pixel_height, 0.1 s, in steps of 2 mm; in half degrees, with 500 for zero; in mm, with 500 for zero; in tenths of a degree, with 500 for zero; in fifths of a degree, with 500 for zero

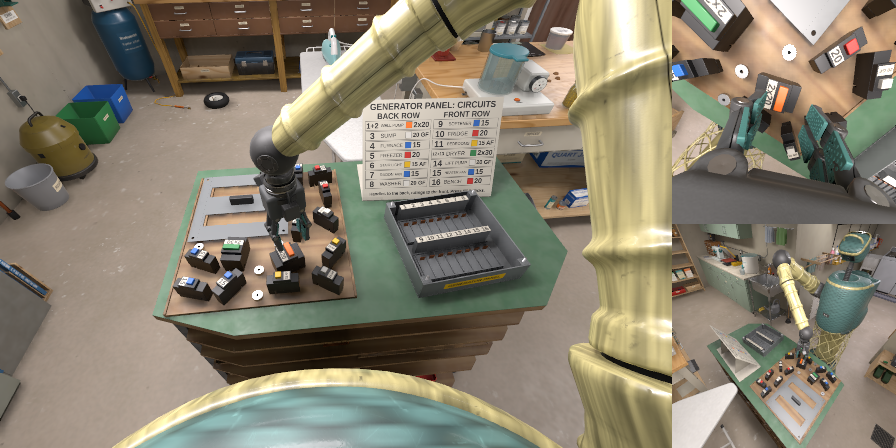R -109 552 464, 1 100 0, 87 0 49, 54. Base. Head -1 48. Camera 1568, 0 74 67, 100 0 0

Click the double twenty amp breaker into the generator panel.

R285239498 B500500500
